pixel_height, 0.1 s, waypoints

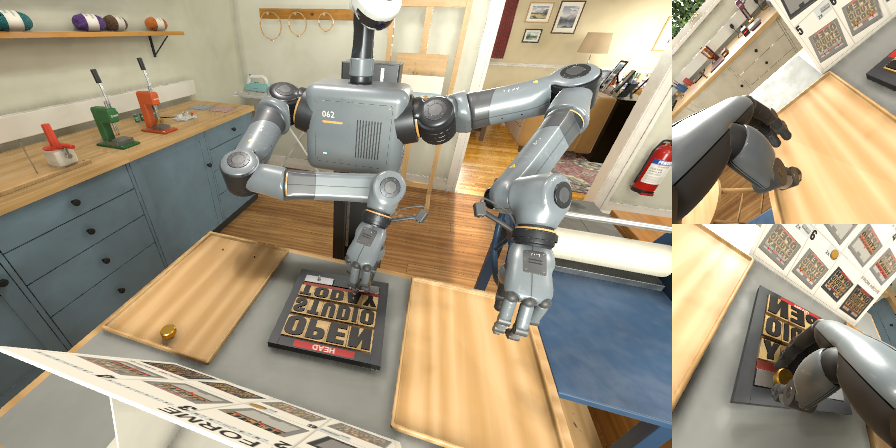R 83 494 510, 4 100 6, -54 7 -84, 18, tips 15 29 123, 25 61 124, 6 66 124, -13 42 57. L 307 426 358, 0 100 0, 31 0 95, 39, tips 16 -18 124, 26 -74 125, 6 -74 125, -13 -40 66. Base. Camera 538, 1 55 84, 100 -2 0

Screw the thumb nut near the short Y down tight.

R365280045499500500507t501496500i500504500m500504500r500499500 L500315113500500500499t500500500i500500500m500500500r500500500 B500500500
